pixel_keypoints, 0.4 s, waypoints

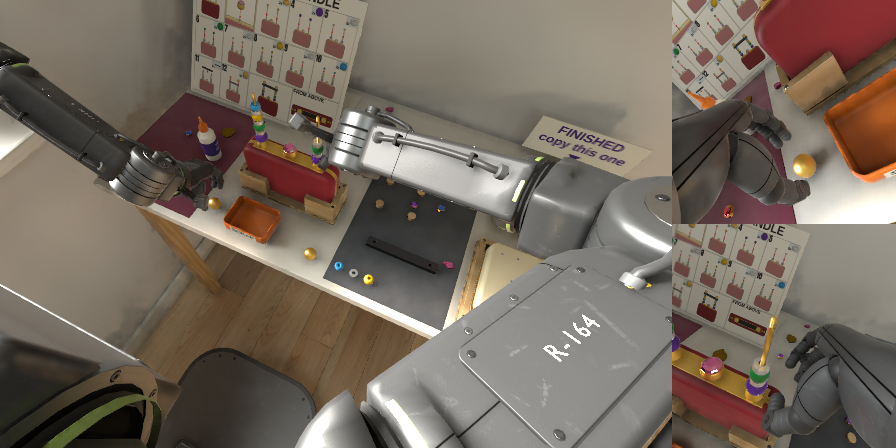R -12 -125 608, -42 29 86, 42 -78 47, 18, tips 13 18 90, 14 61 91, 5 37 62, -8 34 55, -18 33 50. L -261 -60 719, -4 51 86, -25 83 -50, 45, tips 13 -11 104, 20 -68 105, 6 -68 105, -8 -34 55, -18 -33 50. Base. Camera 644, 4 -50 -87

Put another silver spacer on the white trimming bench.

R511326509476396508486374508t500500500i500500500m500500500r500500501l500500500 L357398499367476497382436501t500500500i500500500m500500499r500500500l500500500 B500500500
